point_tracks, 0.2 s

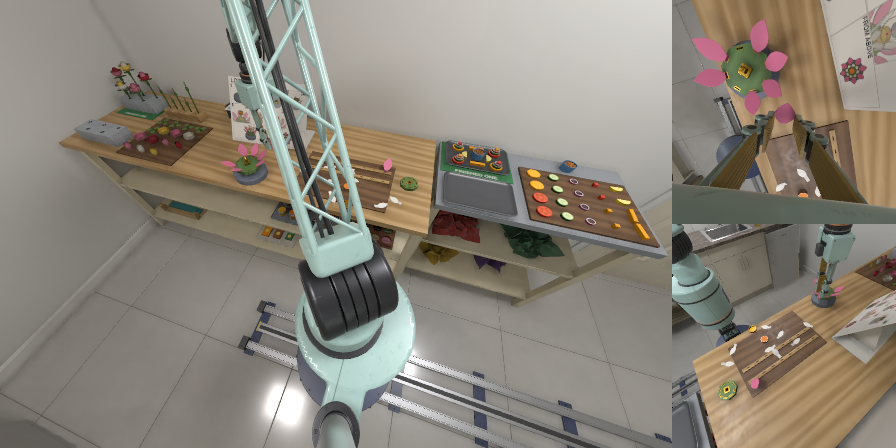R -277 -358 967, 2 61 80, 65 -61 45, 37. Base. Camera 745, 0 -58 -81
0: (263.2, 112.4, 0.872)
1: (265.7, 143.2, 0.955)
2: (276.1, 137.2, 0.980)
base: (0.000, 0.000, 0.000)

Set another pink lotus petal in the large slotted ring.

0: (246.4, 112.9, 0.871)
1: (251.5, 143.2, 0.956)
2: (259.1, 137.6, 0.980)
